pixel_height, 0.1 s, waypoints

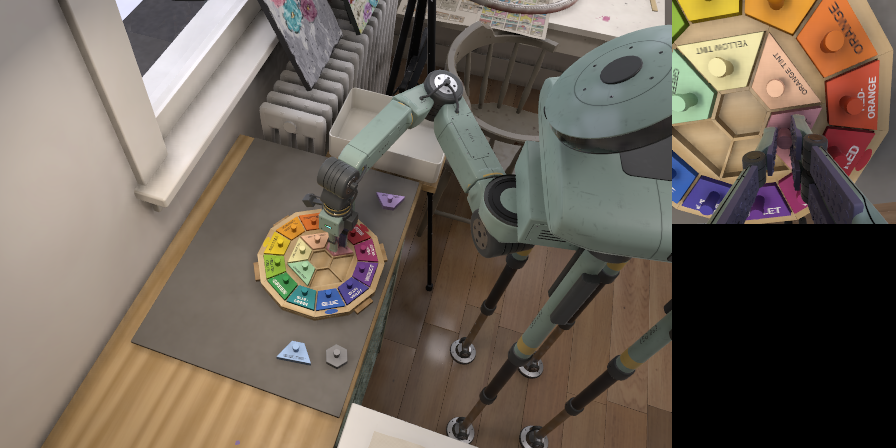R 19 1116 736, 0 100 0, 47 0 88, 12. Base. Camera 1172, 1 82 58, 100 -2 0

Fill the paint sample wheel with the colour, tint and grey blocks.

R335242057501500499488 B500500500
